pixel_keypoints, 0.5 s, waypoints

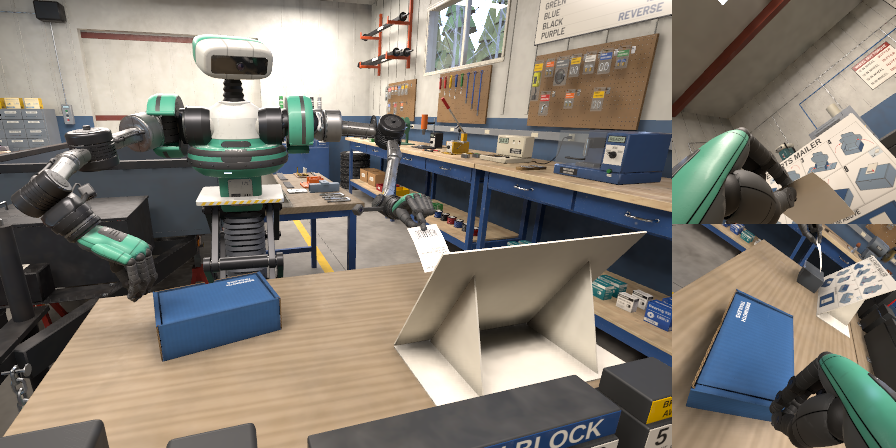R -377 123 695, -1 94 35, 99 -5 16, 0, tips 15 42 124, 22 52 126, 4 52 125, -12 51 122, -28 53 109. L 204 10 867, 29 69 -66, -17 72 67, 0, tips 15 -42 123, 16 -53 125, 7 -45 63, -10 -43 56, -22 -42 51. Base. Camera 1252, 0 -96 -29

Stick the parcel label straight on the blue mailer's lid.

R289507500t500504499i500497499m500500500r500500499l500501500 L514462472530519473533506467t501490496i502513495m500500500r500501500l501501501 B500500500
